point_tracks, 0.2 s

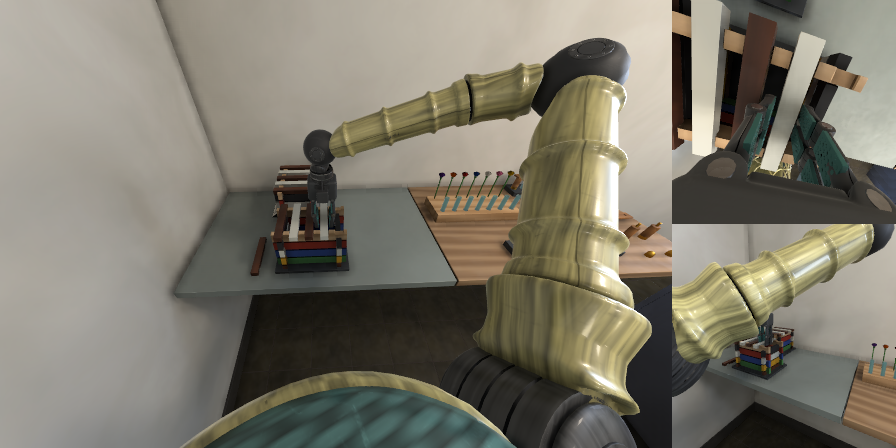R -39 -18 717, 0 75 66, 100 -4 4, 33. Base. Head -26 41. Camera 624, 0 -75 -66
0: (321.3, 184.9, 0.637)
1: (314.5, 217.6, 0.716)
2: (331.0, 217.1, 0.718)
base: (0.000, 0.000, 0.000)
head: (-0.458, 0.717)

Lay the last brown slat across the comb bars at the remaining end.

0: (319.0, 178.5, 0.622)
1: (310.2, 212.7, 0.700)
2: (331.3, 212.0, 0.703)
